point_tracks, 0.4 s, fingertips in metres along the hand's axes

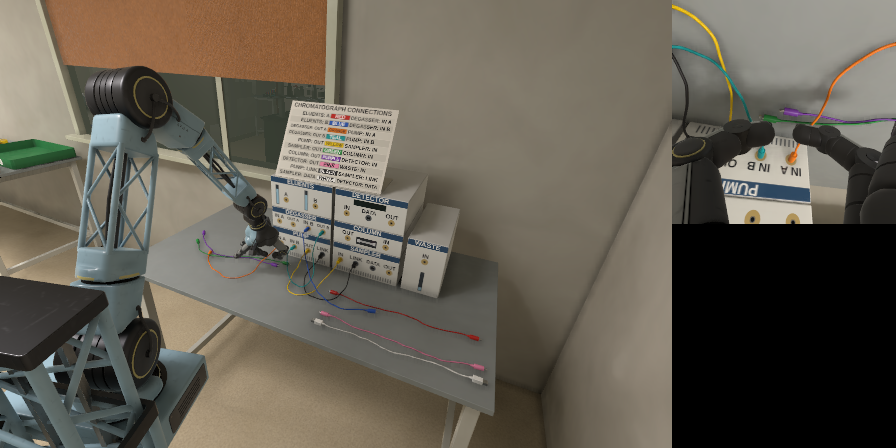R -250 121 1270, 9 67 74, -97 -12 22, 18, tips 0 -22 158, 30 125 157, 0 19 160, -30 125 157. Base. Camera 774, 4 -89 -45
0: (261.6, 234.6, 1.181)
1: (274.1, 255.5, 1.265)
2: (264.8, 254.1, 1.274)
3 thumb: (0.000, -0.022, 0.158)
4 index: (0.030, 0.125, 0.157)
5 middle: (0.000, 0.019, 0.160)
6 ring: (-0.030, 0.125, 0.157)
base: (0.000, 0.000, 0.000)

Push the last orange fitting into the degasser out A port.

0: (234.0, 229.3, 1.175)
1: (245.9, 250.4, 1.262)
2: (236.1, 249.4, 1.266)
5 middle: (0.000, 0.020, 0.160)
6 ring: (-0.030, 0.124, 0.157)
